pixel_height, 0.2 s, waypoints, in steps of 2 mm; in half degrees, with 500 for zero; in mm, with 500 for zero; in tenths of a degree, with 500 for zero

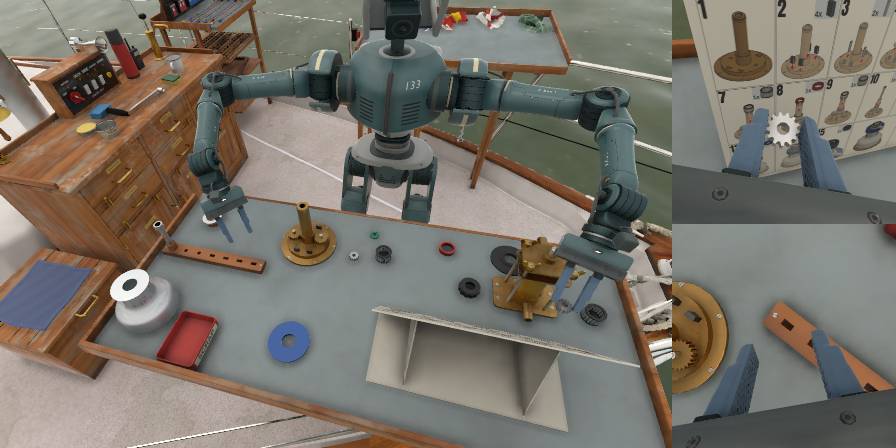R -304 713 612, 28 87 -40, -82 0 -57, 47. L 415 621 332, -45 65 -61, -80 1 60, 28. Base. Camera 1724, -4 75 66, 100 5 0

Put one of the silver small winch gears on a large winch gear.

R239232505500500500500 L535288551500509500493 B500500500
